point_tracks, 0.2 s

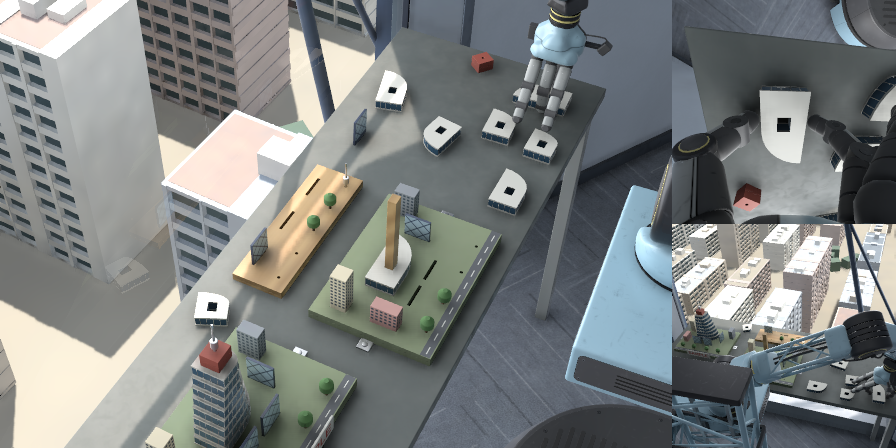R 444 -270 2254, -3 74 68, -43 60 -67, 61, tips 0 -44 176, 30 124 157, 0 41 178, -30 123 158. Base. Camera 1466, 0 -69 -72
0: (558.1, 44.0, 2.173)
1: (554.2, 82.8, 2.281)
2: (542.7, 103.2, 2.226)
3: (0.000, -0.044, 0.176)
4: (0.030, 0.124, 0.157)
5: (0.000, 0.041, 0.178)
6: (-0.030, 0.123, 0.158)
base: (0.000, 0.000, 0.000)

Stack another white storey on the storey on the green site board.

0: (557.5, 45.1, 2.174)
1: (553.1, 84.9, 2.279)
2: (542.7, 103.3, 2.230)
3: (0.000, -0.043, 0.176)
5: (0.000, 0.039, 0.178)
6: (-0.030, 0.125, 0.157)
